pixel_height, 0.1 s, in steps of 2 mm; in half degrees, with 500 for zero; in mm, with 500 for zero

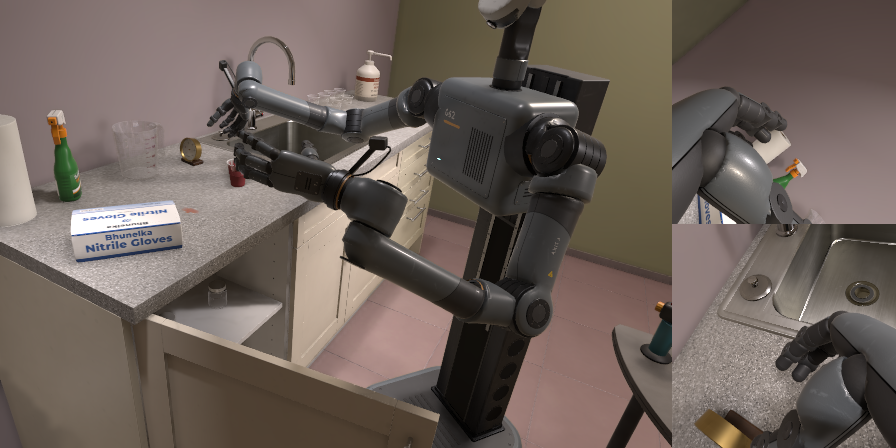R -335 430 1463, -70 72 -6, 33 39 86, 62, tips 17 8 124, 27 86 125, 6 86 125, -16 86 121. L -83 256 784, -44 -9 89, 89 11 45, 96, tips 17 13 122, 29 -106 124, 6 -107 125, -18 -107 121. Camera 1466, 4 45 89, 100 -8 0

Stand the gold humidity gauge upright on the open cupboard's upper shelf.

R209124519502513488500t500500500i500500500m500500500r500500500 L275144605500500500500
